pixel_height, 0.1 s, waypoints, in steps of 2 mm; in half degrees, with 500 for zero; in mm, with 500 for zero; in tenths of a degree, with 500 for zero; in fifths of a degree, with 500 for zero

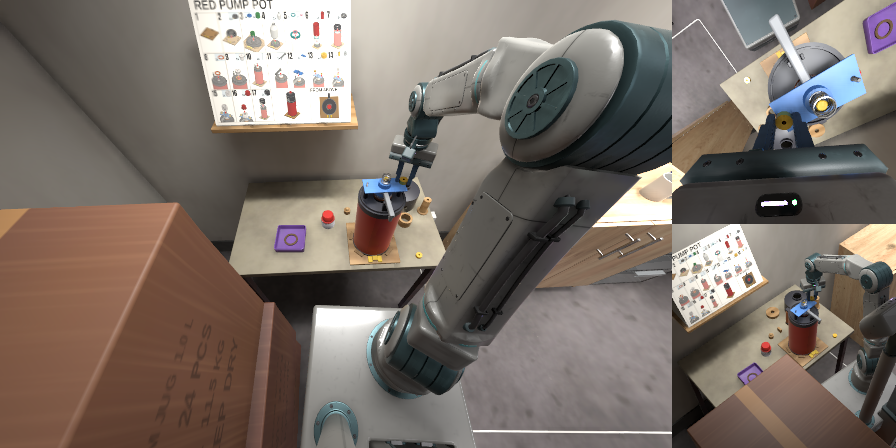R 202 462 497, 0 100 0, -93 0 38, 24. Base. Head 2 54. Camera 1512, 0 81 58, 100 0 0

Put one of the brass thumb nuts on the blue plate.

R403179522500501500493 E495498
